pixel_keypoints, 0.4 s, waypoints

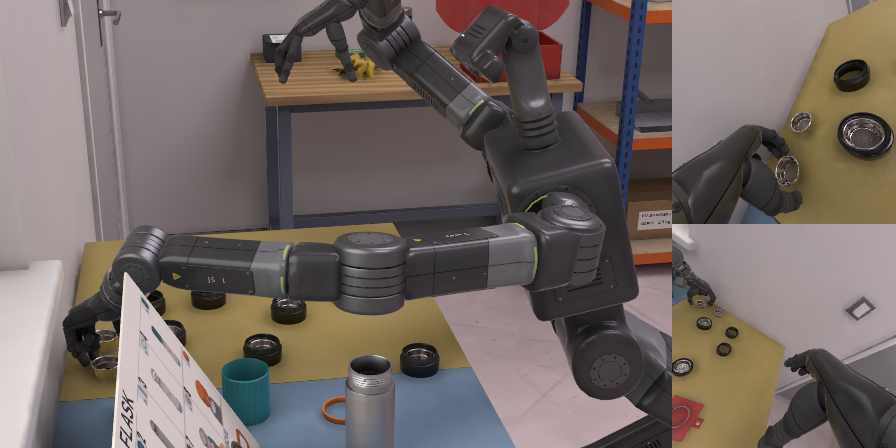R -32 -253 1794, 0 92 38, -100 1 0, 96, tips 15 -12 123, 21 106 124, 4 106 125, -13 107 122, -28 104 102. L -336 201 1545, 1 92 38, 85 20 -49, 56, tips 15 -11 125, 24 -82 125, 6 -83 126, -10 -40 66, -21 -39 60. Base. Camera 794, 0 -93 -38

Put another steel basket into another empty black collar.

R480173500514277500447278500 L264593500286710504258696497t500489500i500511500m500512500l501500499 B500500500
